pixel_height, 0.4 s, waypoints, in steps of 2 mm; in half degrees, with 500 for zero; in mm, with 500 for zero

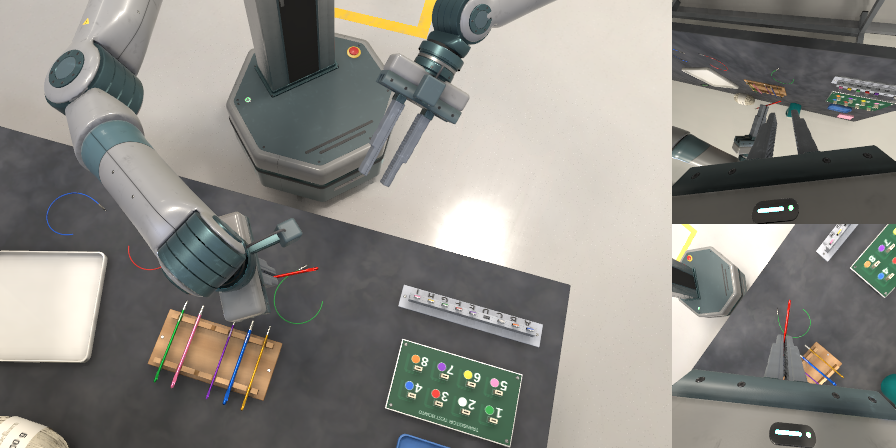R -105 786 209, 14 98 16, 25 12 -96, 4. L 62 742 364, -47 47 -74, 87 38 -31, 28. Camera 1775, 0 94 35, 100 0 0

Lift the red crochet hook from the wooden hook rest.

R288256508506427472496 L345186509514471596490
